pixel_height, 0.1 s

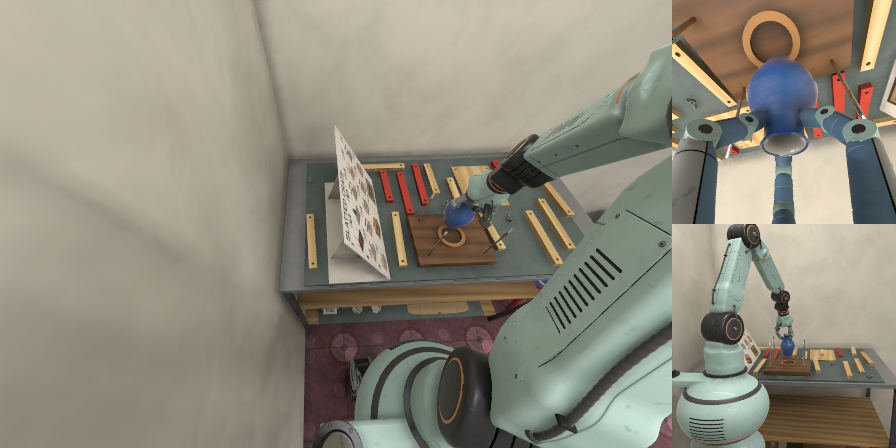R 377 541 425, 6 93 36, -70 -22 68, 34, tips 0 -26 146, 23 12 146, -20 11 145. Base. Camera 737, 0 84 54, 100 0 0

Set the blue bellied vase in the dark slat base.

R469210182499499500485t501522489i475481484m517489491
